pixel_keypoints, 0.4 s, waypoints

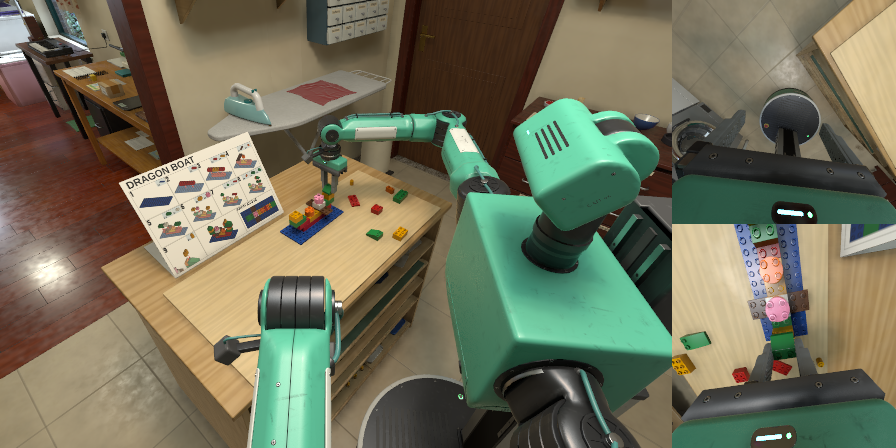R -22 -126 1198, -2 76 65, -78 -42 47, 31. L -48 254 533, -2 76 65, 0 -65 76, 110. Base. Camera 792, 3 -76 -65

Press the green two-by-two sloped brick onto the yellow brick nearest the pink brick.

R492399502496449504487442499 L464684500470688500464817500
